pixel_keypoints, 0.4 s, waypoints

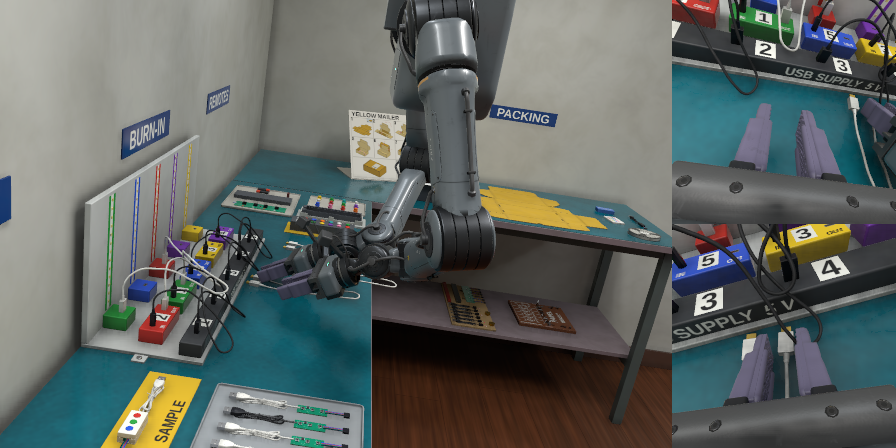R -168 118 1534, -92 31 26, 17 -28 95, 25. L -103 135 1347, -90 29 33, 20 -38 90, 27. Base. Camera 605, 14 -94 -30

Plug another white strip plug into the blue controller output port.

R471551501426575509428570494 L501571500 B500500500
